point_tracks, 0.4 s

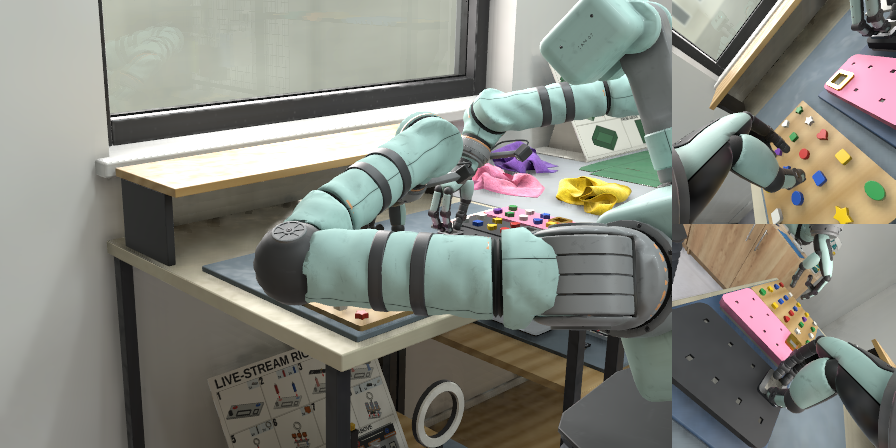R 196 2 1489, -2 96 27, -76 16 -63, 12, tips 13 27 104, 18 50 105, 3 53 105. L 65 39 1287, -1 96 29, 65 23 -72, 16, tips 13 -20 105, 13 -59 105, 5 -37 63. Base. Camera 479, 0 -96 -28
0: (455.0, 154.4, 1.456)
1: (457.5, 222.9, 1.499)
2: (444.7, 226.0, 1.479)
3: (0.013, 0.027, 0.104)
4: (0.018, 0.050, 0.105)
5: (0.003, 0.053, 0.105)
10: (382.0, 169.5, 1.251)
11: (388.4, 252.8, 1.274)
12: (371.6, 246.6, 1.299)
13: (0.013, -0.020, 0.105)
14: (0.013, -0.059, 0.105)
15: (0.005, -0.037, 0.063)
base: (0.000, 0.000, 0.000)

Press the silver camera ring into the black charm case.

0: (452.6, 155.8, 1.458)
1: (455.9, 224.0, 1.501)
2: (441.7, 227.5, 1.479)
3: (0.013, 0.026, 0.104)
4: (0.018, 0.052, 0.105)
5: (0.003, 0.054, 0.105)
10: (381.8, 169.6, 1.251)
11: (388.1, 252.9, 1.274)
12: (371.4, 246.8, 1.299)
15: (0.005, -0.037, 0.062)
